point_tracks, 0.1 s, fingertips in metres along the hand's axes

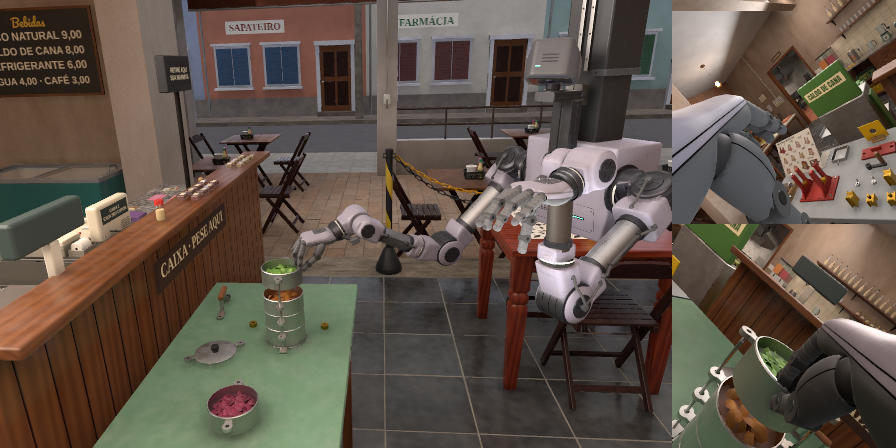R -102 130 1468, -40 90 19, -87 -31 -38, 0, tips 15 41 123, 21 53 125, 5 52 124, -12 57 121, -29 49 109. L 306 20 876, -47 88 0, 76 41 51, 96, tips 15 12 123, 26 -105 124, 5 -106 125, -16 -106 122, -40 -102 103. Base. Camera 1601, -3 -95 -31
0: (316.9, 230.7, 1.445)
1: (304.2, 266.8, 1.472)
2: (298.3, 265.0, 1.464)
3 thumb: (0.015, 0.041, 0.123)
4 index: (0.021, 0.053, 0.125)
5 middle: (0.005, 0.052, 0.124)
6 ring: (-0.012, 0.057, 0.121)
7 little: (-0.029, 0.049, 0.109)
10: (534.9, 175.6, 0.876)
11: (521.7, 246.2, 0.905)
12: (484.5, 220.9, 0.846)
13 thumb: (0.015, 0.012, 0.123)
14 index: (0.026, -0.105, 0.124)
15 middle: (0.005, -0.106, 0.125)
16 ring: (-0.016, -0.106, 0.122)
17 little: (-0.040, -0.102, 0.103)
base: (0.000, 0.000, 0.000)

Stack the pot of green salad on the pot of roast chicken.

0: (317.1, 231.8, 1.446)
1: (304.2, 267.8, 1.473)
2: (298.4, 266.0, 1.465)
3 thumb: (0.020, 0.073, 0.106)
4 index: (0.019, 0.033, 0.115)
5 middle: (0.005, 0.044, 0.120)
6 ring: (-0.012, 0.054, 0.119)
10: (534.8, 175.5, 0.876)
11: (521.6, 246.1, 0.905)
12: (484.4, 220.9, 0.846)
